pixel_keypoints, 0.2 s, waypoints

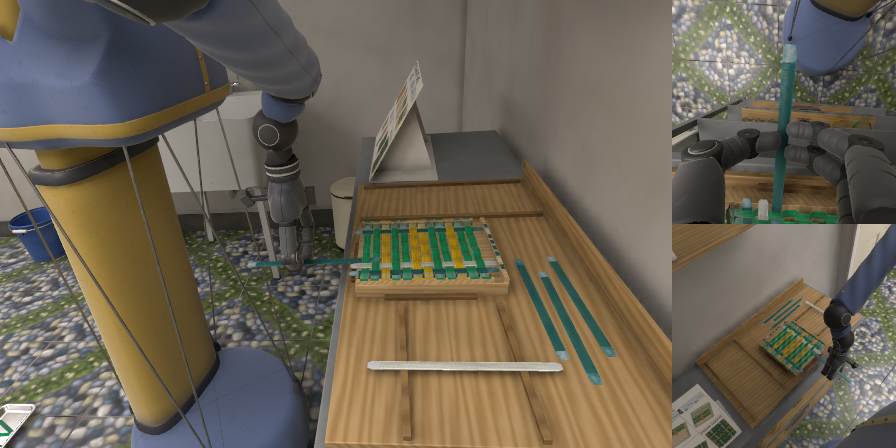R -71 73 876, 12 88 46, 9 -47 88, 4, tips 0 -15 159, 15 12 160, -15 11 160. Base. Camera 499, -9 -88 -46

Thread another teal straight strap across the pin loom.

R463469495470556499472549493t500502499i500497498m500499499 B500500500
